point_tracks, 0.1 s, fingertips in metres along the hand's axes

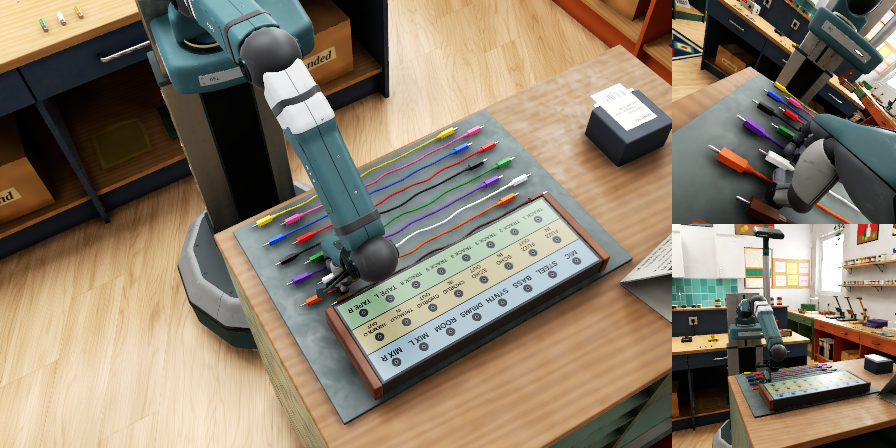R -2 101 1333, -4 61 79, -35 -75 56, 12, tips 17 28 106, 17 66 107, 6 43 74. Base. Camera 1147, -7 -58 -81
0: (336.4, 238.6, 1.238)
1: (336.8, 282.8, 1.324)
2: (330.8, 269.5, 1.342)
3 thumb: (0.017, 0.028, 0.106)
4 index: (0.017, 0.066, 0.107)
5 middle: (0.006, 0.043, 0.074)
base: (0.000, 0.000, 0.000)

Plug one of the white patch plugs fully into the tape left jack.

0: (336.5, 239.4, 1.240)
1: (336.6, 282.7, 1.327)
2: (331.5, 271.2, 1.343)
3 thumb: (0.017, 0.033, 0.106)
4 index: (0.017, 0.062, 0.108)
